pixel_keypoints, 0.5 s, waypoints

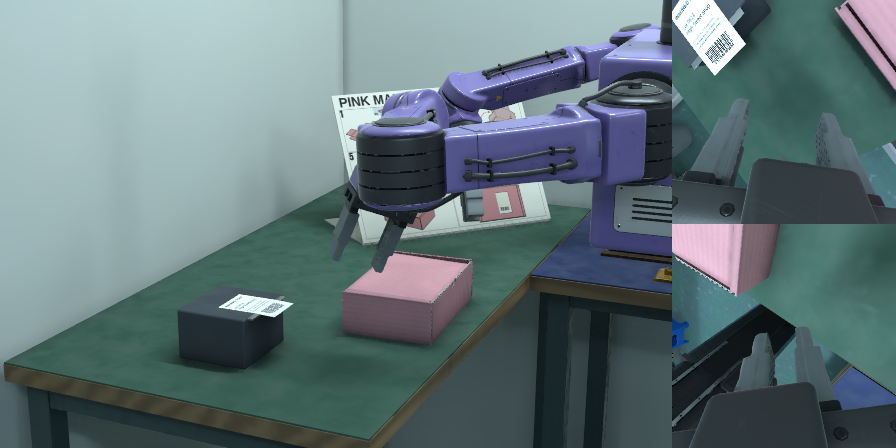R 233 -20 1903, 7 96 -27, -9 27 96, 20. L 31 44 1571, -37 88 30, 90 26 34, 56. Base. Camera 632, -1 -96 -28

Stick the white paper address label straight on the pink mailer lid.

R628382500637477500633486500 L548443482522563483478517495 B500500500
